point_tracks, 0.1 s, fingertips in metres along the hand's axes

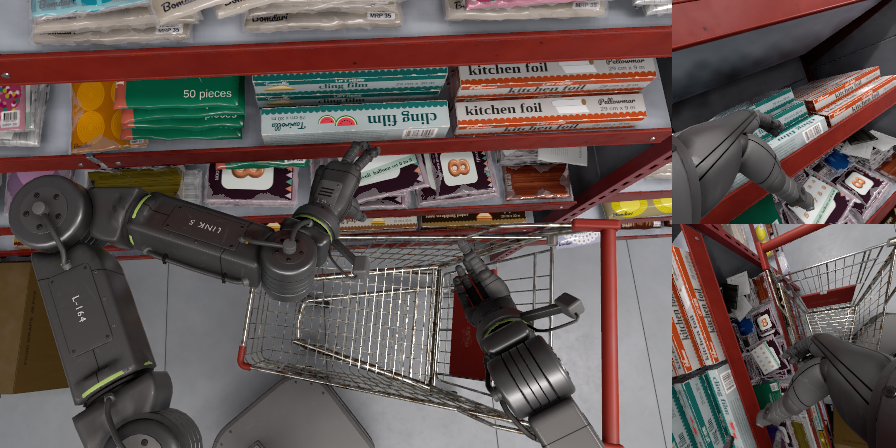R 184 43 711, -40 -81 43, 38 29 88, 75, tips 13 -4 105, 18 83 105, 3 83 105, -11 84 102, -23 83 88. L 44 -59 759, 45 -10 89, -13 98 17, 81, tips 13 11 103, 20 -89 104, 6 -89 105, -8 -34 54, -18 -32 49. Camera 1986, 0 -25 -97
0: (516.7, 332.2, 0.659)
1: (463.1, 245.4, 0.669)
2: (473.3, 261.5, 0.753)
3 thumb: (0.013, -0.004, 0.105)
4 index: (0.018, 0.083, 0.105)
5 middle: (0.003, 0.083, 0.105)
6 ring: (-0.011, 0.084, 0.102)
7 little: (-0.023, 0.083, 0.088)
10: (327.7, 185.9, 0.653)
11: (360.5, 216.4, 0.768)
12: (369.9, 148.7, 0.751)
13 thumb: (0.013, 0.011, 0.103)
14 index: (0.020, -0.089, 0.104)
15 middle: (0.006, -0.089, 0.105)
16 ring: (-0.008, -0.034, 0.054)
17 little: (-0.018, -0.032, 0.049)

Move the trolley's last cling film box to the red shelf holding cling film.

0: (516.8, 332.0, 0.659)
1: (463.3, 245.2, 0.669)
2: (473.5, 261.4, 0.753)
3 thumb: (0.012, -0.004, 0.105)
4 index: (0.018, 0.084, 0.105)
7 little: (-0.023, 0.083, 0.089)
10: (328.0, 190.5, 0.651)
11: (360.8, 220.9, 0.766)
12: (371.0, 153.6, 0.749)
15 middle: (0.006, -0.090, 0.105)
16 ring: (-0.008, -0.034, 0.055)
